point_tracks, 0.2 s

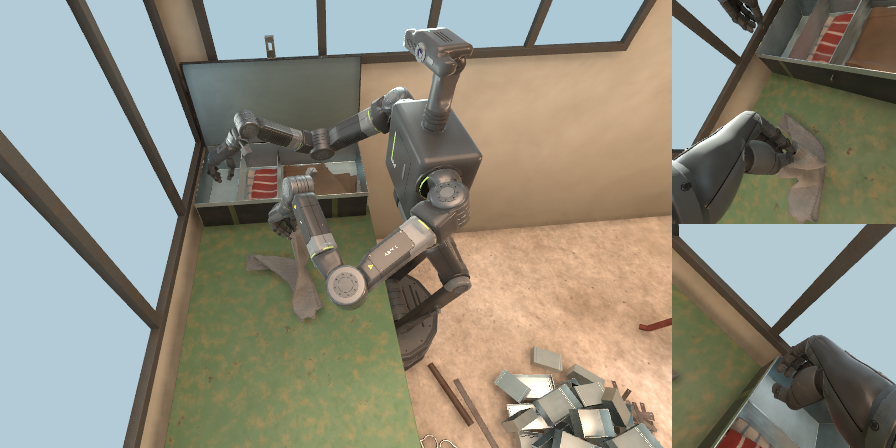R -396 -163 1266, -7 65 76, -95 19 -25, 17, tips 15 31 124, 21 63 125, 4 63 125, -13 63 122, -27 65 110. L -144 13 1155, 22 69 68, 88 15 -44, 0, tips 15 -41 125, 23 -52 126, 4 -48 125, -13 -47 122, -28 -49 109. Base. Camera 1933, 0 -64 -77
0: (216.9, 149.5, 1.176)
1: (228.5, 176.1, 1.271)
2: (217.6, 177.7, 1.262)
3: (0.015, 0.031, 0.124)
4: (0.021, 0.063, 0.125)
5: (0.004, 0.063, 0.125)
6: (-0.013, 0.063, 0.122)
7: (-0.027, 0.065, 0.110)
10: (278.0, 199.5, 1.073)
11: (292.9, 227.4, 1.151)
12: (287.8, 226.5, 1.160)
13: (0.015, -0.041, 0.125)
14: (0.023, -0.052, 0.126)
15: (0.004, -0.048, 0.125)
16: (-0.013, -0.047, 0.122)
17: (-0.028, -0.049, 0.109)
base: (0.000, 0.000, 0.000)

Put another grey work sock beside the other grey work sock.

5: (0.004, 0.064, 0.125)
7: (-0.027, 0.066, 0.110)
10: (276.1, 203.4, 1.098)
11: (291.1, 230.2, 1.177)
12: (285.9, 229.4, 1.185)
13: (0.020, -0.082, 0.102)
14: (0.018, -0.030, 0.115)
15: (0.005, -0.037, 0.119)
